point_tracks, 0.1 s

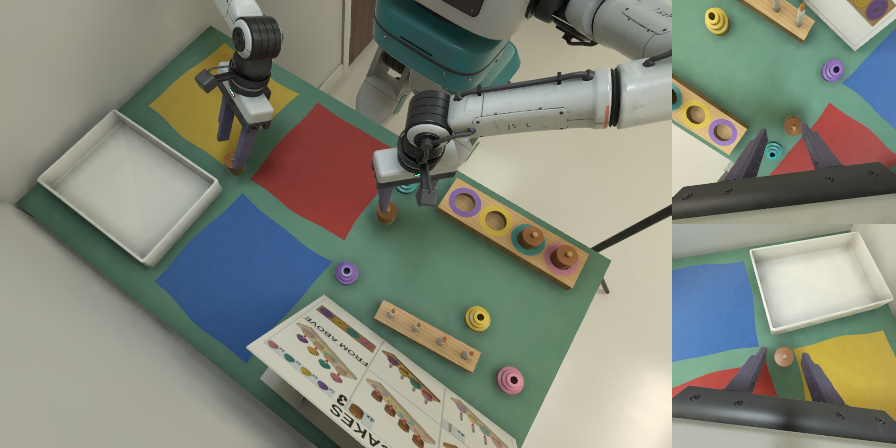R -214 -154 845, -36 53 77, -51 -80 31, 64. L 126 -43 791, 0 37 93, -98 17 -6, 62. Base. Camera 1590, 0 -37 -93
0: (240.9, 103.8, 0.753)
1: (239.3, 163.3, 0.832)
2: (221.5, 132.9, 0.858)
10: (411.4, 169.8, 0.680)
11: (379.9, 203.8, 0.789)
12: (421.6, 196.9, 0.794)
base: (0.000, 0.000, 0.000)

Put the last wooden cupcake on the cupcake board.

0: (240.3, 105.3, 0.757)
1: (238.2, 164.5, 0.836)
2: (220.9, 134.1, 0.862)
10: (399.0, 174.6, 0.701)
11: (369.4, 207.1, 0.810)
12: (410.1, 200.4, 0.816)
